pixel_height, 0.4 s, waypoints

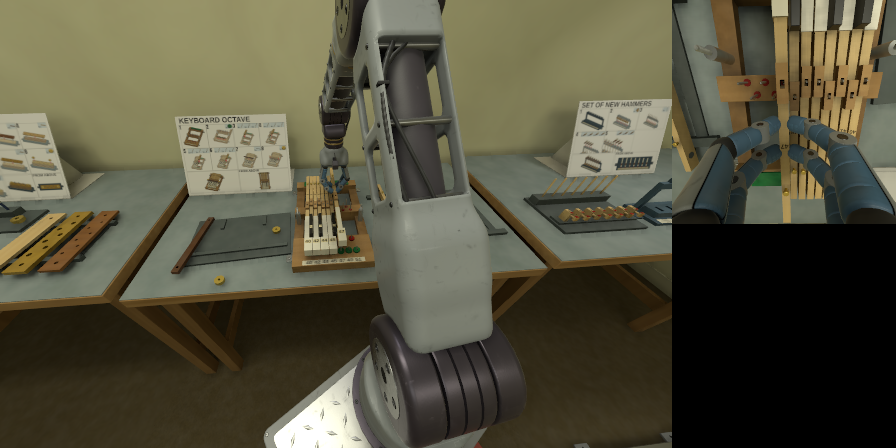R -6 440 676, 0 100 -2, -100 0 -9, 5, tips 19 -10 146, 18 11 146, -18 11 146, -18 -10 146. Base. Head -35 43. Camera 542, 0 68 74, 100 0 0

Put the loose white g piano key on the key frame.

R333187095501501500495t500518491i500473485m500474486r500527485 B500500500
